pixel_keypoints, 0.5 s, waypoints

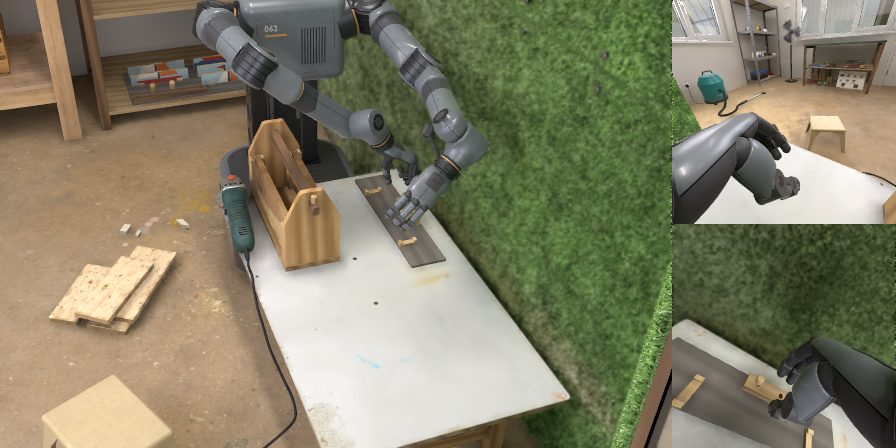R 173 -126 2349, -5 81 59, 98 -9 20, 34, tips 17 22 124, 26 72 125, 6 72 125, -13 40 67. L 138 -29 1914, -55 56 62, 38 -49 78, 36, tips 17 -20 124, 26 -73 125, 6 -73 125, -15 -74 121. Base. Camera 1711, 1 -81 -59

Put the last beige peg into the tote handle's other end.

R572384517557440516578437517t500501500i500500500m500500500r500500500 L591433500564470501555490499t500500500i500501500m500501499r500500500 B500500500
